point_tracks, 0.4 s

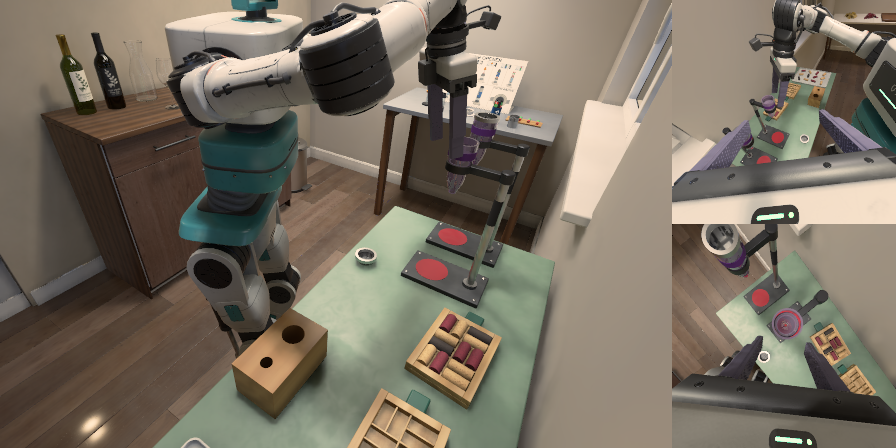R 215 -161 702, 18 78 60, 19 57 -80, 78. L 212 -420 811, -8 93 -37, -100 -10 -1, 128. Base. Camera 1390, 5 -82 -57
0: (445.0, 78.5, 0.630)
1: (434.5, 131.9, 0.741)
2: (456.2, 151.2, 0.663)
10: (428.1, 0.4, 0.855)
11: (396.3, 33.9, 0.810)
12: (461.1, 40.7, 0.812)
base: (0.000, 0.000, 0.000)

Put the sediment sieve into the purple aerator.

0: (402.6, 119.4, 0.669)
1: (399.9, 164.8, 0.777)
2: (416.5, 184.8, 0.705)
10: (428.1, 0.3, 0.855)
11: (396.3, 33.9, 0.809)
12: (461.1, 40.7, 0.812)
